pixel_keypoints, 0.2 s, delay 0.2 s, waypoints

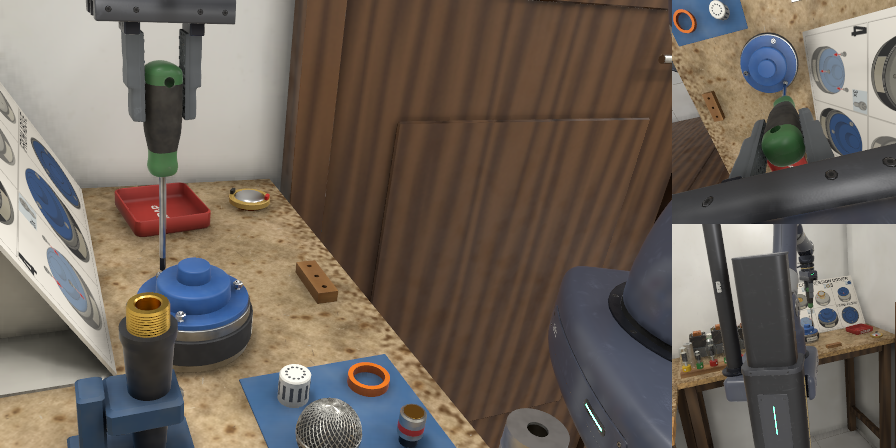R -151 -104 573, -10 90 43, -89 11 -45, 33. Camera 392, 11 -90 -42

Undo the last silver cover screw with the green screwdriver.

R323118498345328464304312531
